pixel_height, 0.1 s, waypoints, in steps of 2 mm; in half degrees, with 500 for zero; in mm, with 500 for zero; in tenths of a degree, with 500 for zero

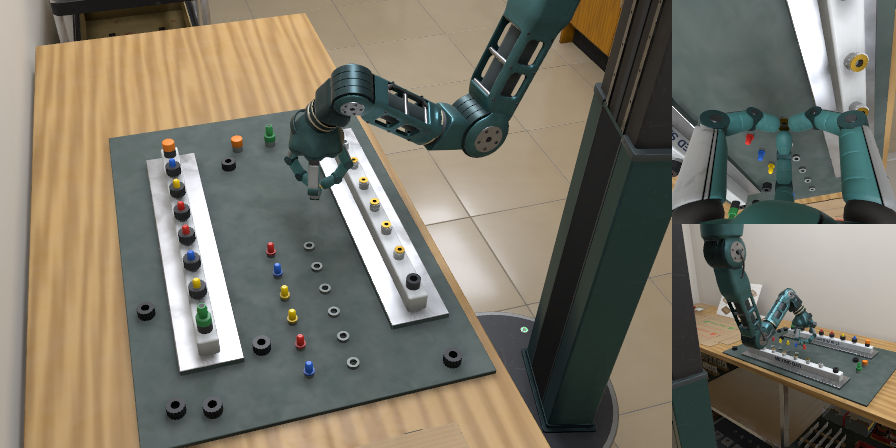R -32 851 1068, 0 100 0, 81 0 -58, 11, tips 0 -14 136, 13 7 136, -11 6 136. Base. Camera 1804, 0 66 75, 100 0 0

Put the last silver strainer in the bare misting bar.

R327160482500519500489t500502498i494497496m505497497 B500500500
